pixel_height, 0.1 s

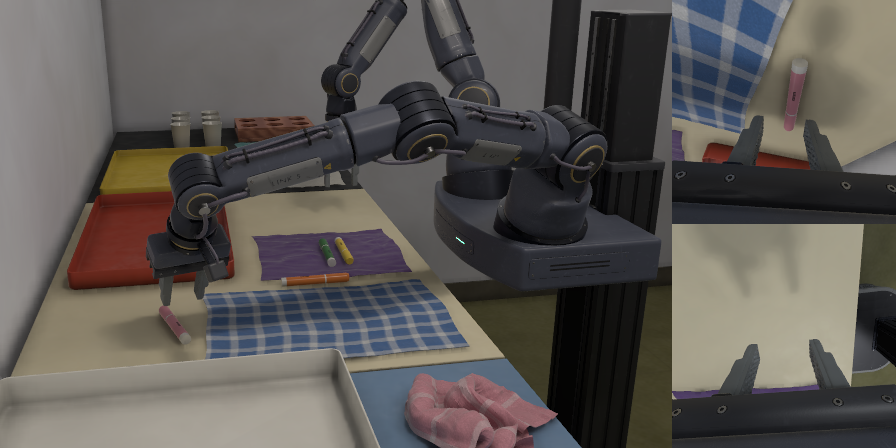R 11 440 1657, 0 100 0, 99 0 17, 52. L -235 462 1068, -23 88 42, -88 0 -47, 42. Base. Camera 528, 0 31 95, 100 0 0

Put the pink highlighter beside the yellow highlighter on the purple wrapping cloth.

R340180088500500500500 L175296064503499502500 B500500500
